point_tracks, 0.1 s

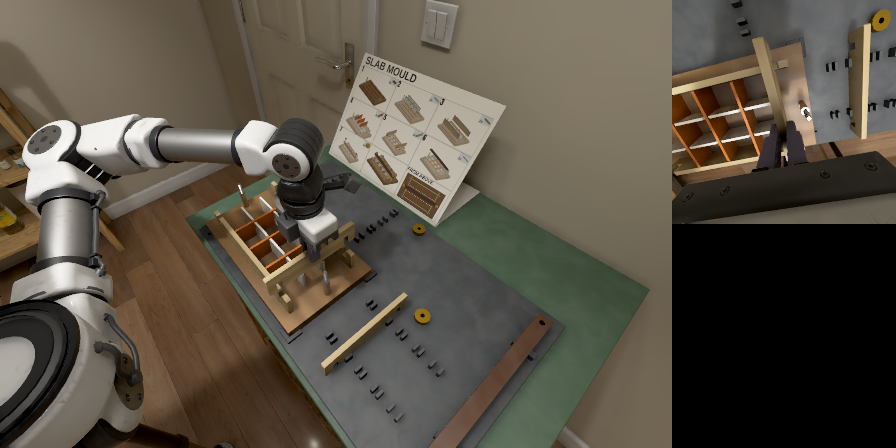R -45 52 580, 4 67 74, 64 55 -53, 9. Base. Camera 596, -4 -67 -74
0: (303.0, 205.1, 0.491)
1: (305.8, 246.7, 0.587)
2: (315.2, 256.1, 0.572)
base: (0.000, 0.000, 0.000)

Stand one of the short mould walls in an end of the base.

0: (303.3, 208.0, 0.495)
1: (307.6, 250.2, 0.590)
2: (314.0, 256.7, 0.579)
